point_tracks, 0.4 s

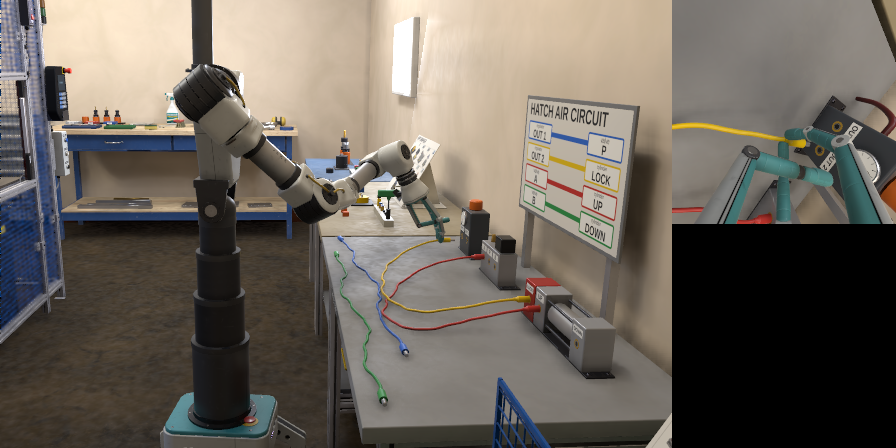R 310 46 1948, 47 85 25, 88 -48 -1, 34, tips 0 53 154, 7 3 200, -8 4 200. Base. Camera 545, 1 -97 -23
0: (419.8, 204.5, 1.918)
1: (429.1, 242.4, 1.948)
2: (444.7, 233.9, 1.947)
3: (0.000, 0.053, 0.154)
4: (0.007, 0.003, 0.200)
5: (-0.008, 0.004, 0.200)
base: (0.000, 0.000, 0.000)

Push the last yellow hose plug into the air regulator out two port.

0: (427.9, 206.1, 1.920)
1: (435.0, 245.1, 1.950)
2: (454.9, 234.6, 1.947)
3: (0.000, 0.053, 0.155)
4: (-0.020, 0.000, 0.189)
5: (0.019, -0.001, 0.189)
